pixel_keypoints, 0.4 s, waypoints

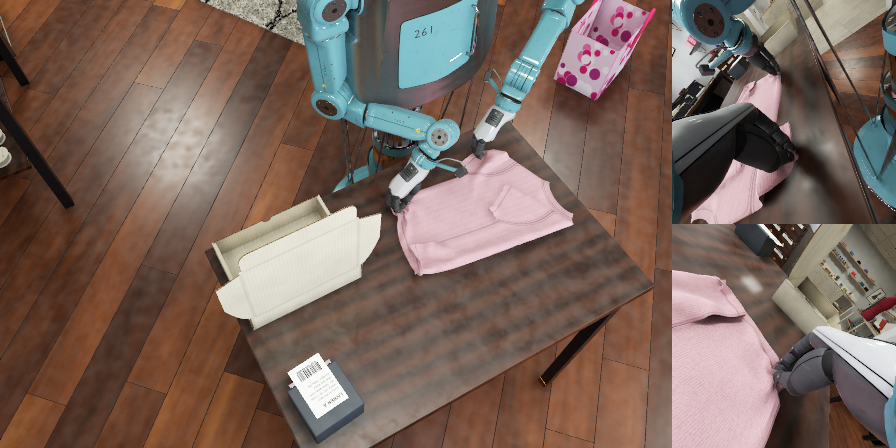R 164 -45 1564, -2 55 84, -85 44 -31, 0, tips 17 45 122, 20 56 125, 4 50 123. L 382 -197 1649, 1 53 85, 61 -67 42, 0, tips 13 -42 123, 20 -52 125, 4 -54 124. Base. Camera 1334, -2 -52 -86

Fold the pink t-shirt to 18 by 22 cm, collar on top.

R568430503568469504558477502t502524488i500480491m500495497 L651344501643386501640393501t506473486i500519490m500508496 B500500500
